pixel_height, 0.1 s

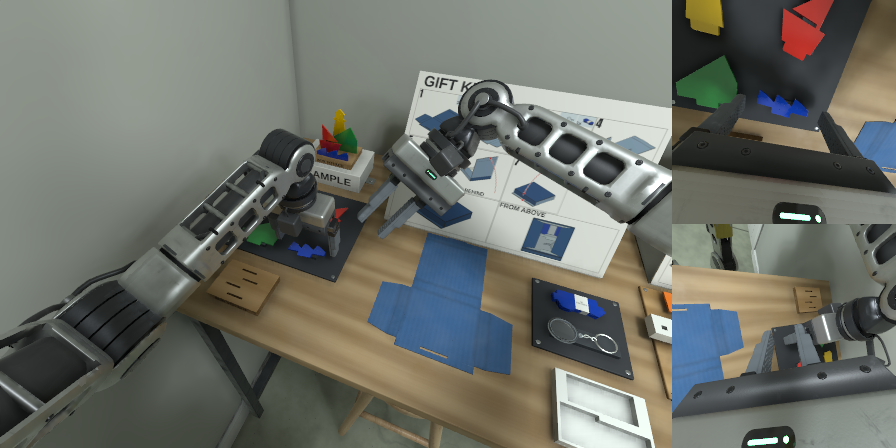R 59 355 346, -65 72 -24, -76 -58 29, 31. L -55 470 409, 5 99 12, 92 0 -39, 102. Base. Head 0 46. Camera 516, 0 72 69, 100 0 0

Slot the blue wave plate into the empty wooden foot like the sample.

R374220161 L306245029493501504500 B500500500 E500500
